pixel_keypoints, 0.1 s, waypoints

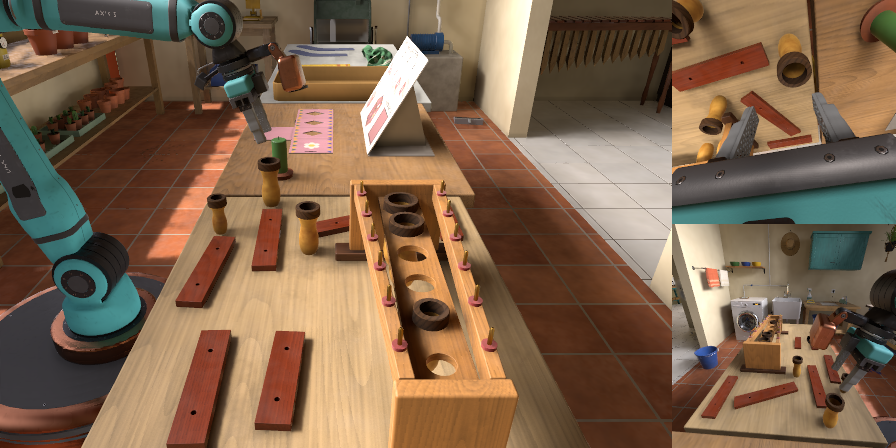R -154 -194 1029, 32 84 44, 2 -47 88, 63. Camera 506, 0 -88 -48

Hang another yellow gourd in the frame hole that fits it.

R401298531421387532426367530
